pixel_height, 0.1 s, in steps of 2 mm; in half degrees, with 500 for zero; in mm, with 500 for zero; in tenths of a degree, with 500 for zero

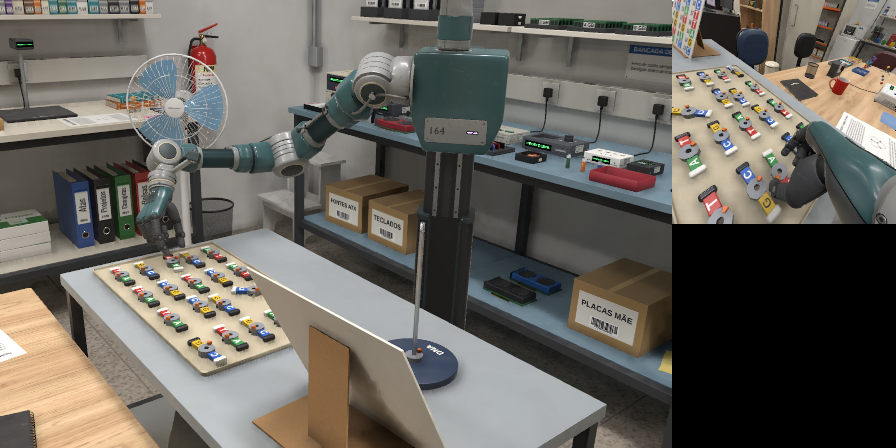R -358 557 1417, 38 91 -17, -42 0 -91, 24, tips 15 20 124, 15 74 125, 6 44 74, -10 40 66, -21 39 59. Base. Camera 1457, 1 33 94, 100 -2 0

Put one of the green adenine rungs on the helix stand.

R172247448500500500501t500500500i500500500m500501500r500500500l501500500 B500500500
